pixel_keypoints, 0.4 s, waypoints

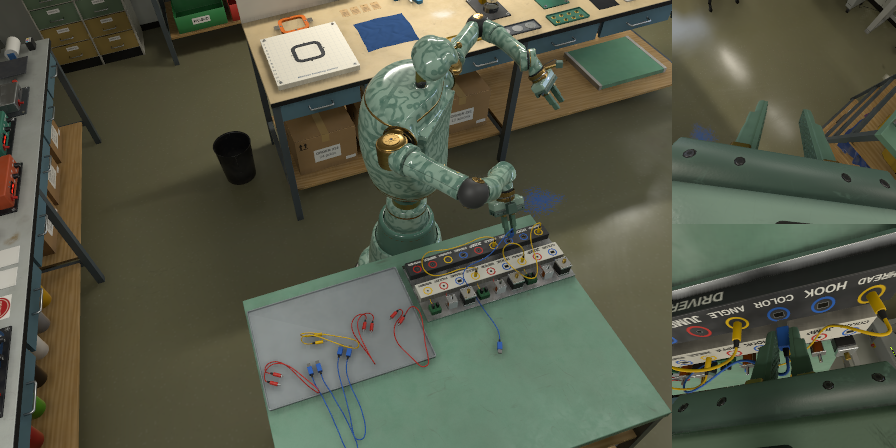R 613 26 1934, 23 93 29, 95 -27 12, 14. L 851 -464 2107, 65 71 26, -54 68 -50, 40. Base. Camera 1640, -9 -64 -77

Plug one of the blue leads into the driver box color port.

R666466506669515505673513504 L702282500 B500500500
